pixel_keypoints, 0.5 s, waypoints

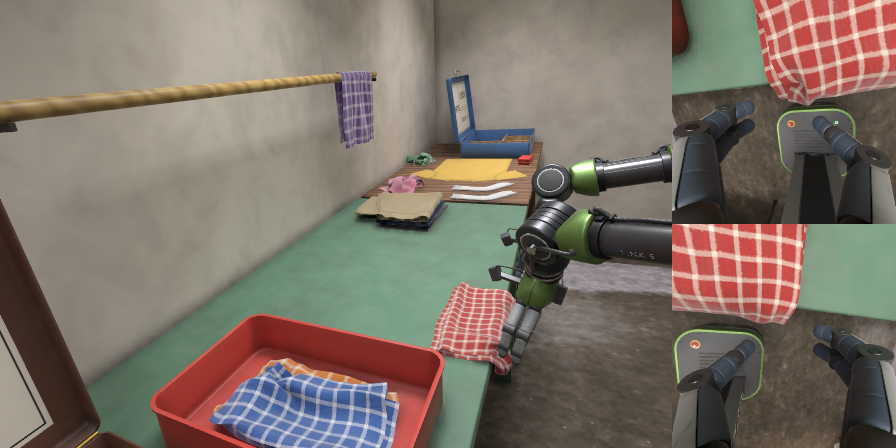R 434 139 938, -2 81 58, 22 -56 80, 64, tips 0 -41 145, 12 40 147, -12 40 146. L 327 218 745, -20 95 25, 63 -8 77, 64, tips 0 41 145, 12 -40 146, -12 -40 147. Base. Camera 521, -10 -94 -33

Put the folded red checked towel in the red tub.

R737555469703619507688565487t500500500i500500500m500500500 L739616482698693477676678492i500500500m500500500
